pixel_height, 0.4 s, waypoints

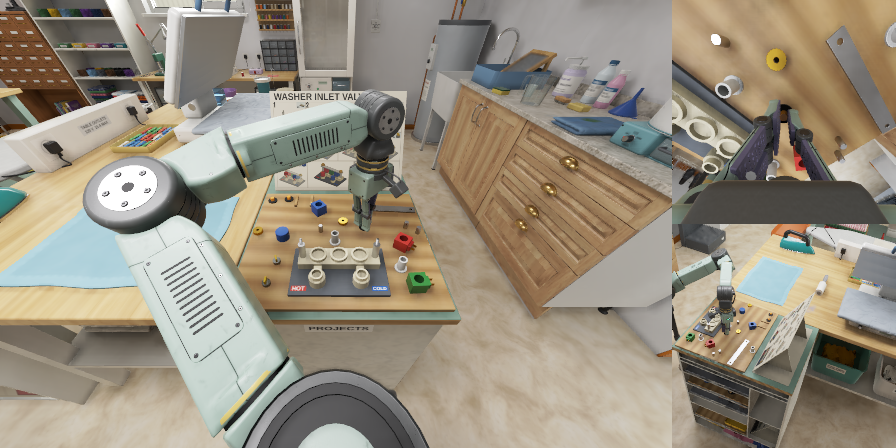R 72 372 414, 0 100 0, 71 0 70, 9. Base. Head 0 43. Camera 434, 0 68 73, 100 0 0

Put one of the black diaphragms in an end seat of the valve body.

R363222113500438500491 B500500500 E500500
